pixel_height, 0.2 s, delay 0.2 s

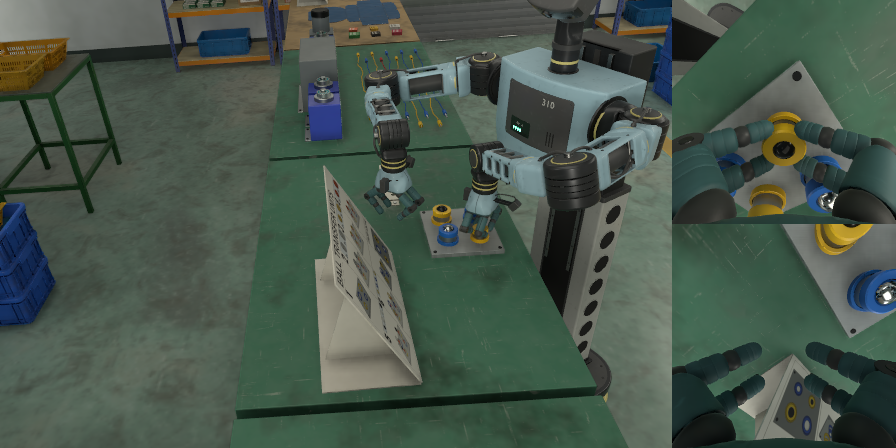R 96 803 1225, 0 100 0, 82 0 -58, 38, tips 19 -27 111, 19 27 112, -19 28 112, -19 -27 111. L 311 866 1212, 0 100 0, -58 0 -81, 16, tips 19 16 107, 19 -16 108, -19 -17 108, -19 16 107. Base. Camera 889, -3 56 83, 100 6 0

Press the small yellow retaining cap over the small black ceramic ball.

R392214085500500500501t500499501i500500500r500500500 L479234021500500500485t500485488i500522479m500522479r500478480 B500500500
